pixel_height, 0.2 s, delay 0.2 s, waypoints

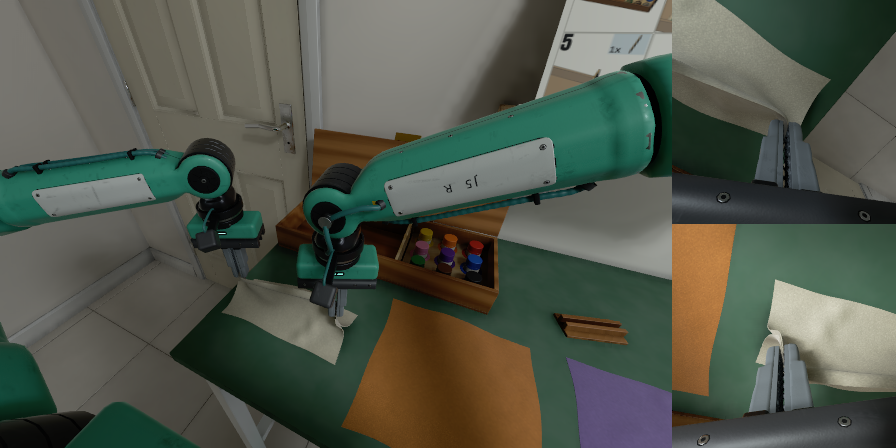R 0 376 280, -2 100 1, -100 -2 0, 3. L -182 376 366, 2 100 -1, -100 2 2, 3. Base. Head 22 36. Camera 462, 0 59 81, 100 0 0

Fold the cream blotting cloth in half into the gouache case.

R337300102499533498499 L237262102501532502497 B500500500
